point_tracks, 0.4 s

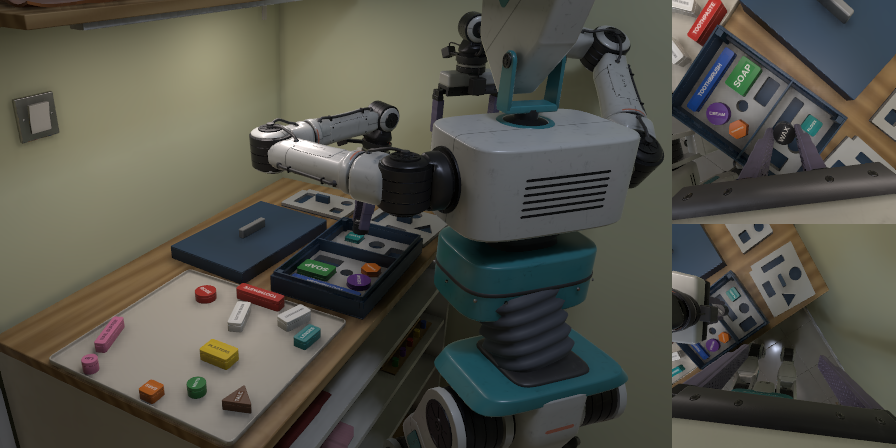R 293 -187 1424, -2 91 42, 94 -12 31, 128. L 61 -7 1484, -17 91 38, -28 -41 87, 38. Base. Camera 1523, 2 -91 -42
0: (467.1, 91.0, 1.373)
1: (432.7, 145.2, 1.402)
2: (488.9, 139.9, 1.447)
10: (369.7, 173.2, 1.439)
11: (356.6, 215.2, 1.509)
12: (364.1, 224.8, 1.459)
base: (0.000, 0.000, 0.000)

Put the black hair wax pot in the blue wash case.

0: (467.2, 90.9, 1.373)
1: (432.8, 145.1, 1.401)
2: (489.0, 139.9, 1.447)
10: (387.0, 173.8, 1.475)
11: (373.9, 215.1, 1.543)
12: (381.2, 223.7, 1.498)
